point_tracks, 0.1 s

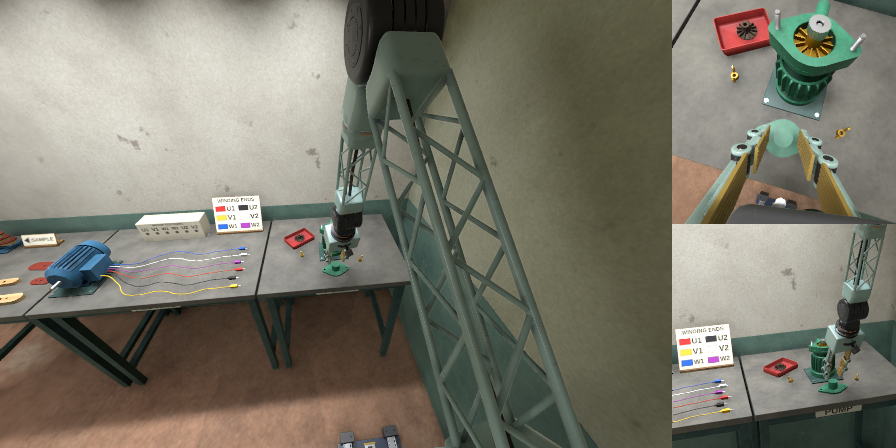R 0 154 1019, -10 53 84, 97 -15 21, 53. Camera 803, 0 -81 -58
0: (338.0, 245.2, 0.917)
1: (327.2, 258.4, 1.011)
2: (342.8, 255.5, 1.026)

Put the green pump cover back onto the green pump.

0: (338.0, 250.0, 0.932)
1: (327.3, 262.6, 1.026)
2: (342.7, 259.6, 1.041)
